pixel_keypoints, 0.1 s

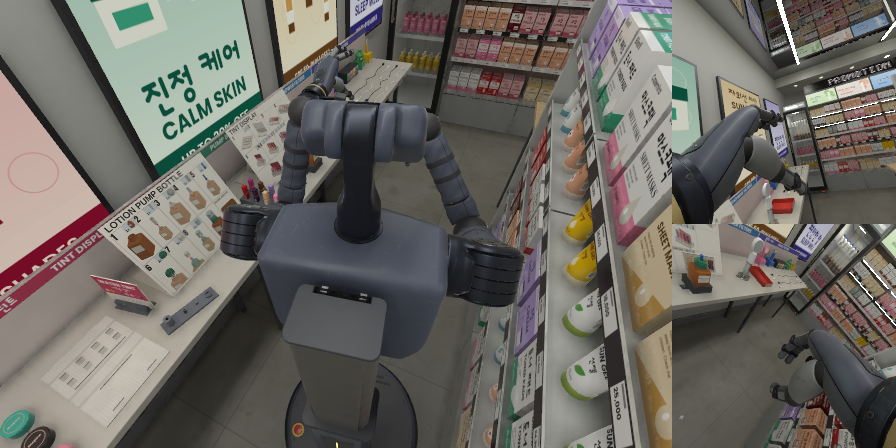R 232 -221 1045, 4 58 81, 6 -81 58, 40, tips 15 19 124, 23 75 125, 6 74 126, -10 40 66, -22 39 59. L 40 -426 913, 61 -24 76, 6 97 25, 96, tips 15 12 123, 21 -106 124, 4 -106 125, -13 -107 122, -28 -104 102. Base. Camera 1731, -3 -69 -72

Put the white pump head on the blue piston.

R576353502571409499569387505t500500500i501500500m500500499r500500500l501500500 L487268504515309503513243504 B477500513
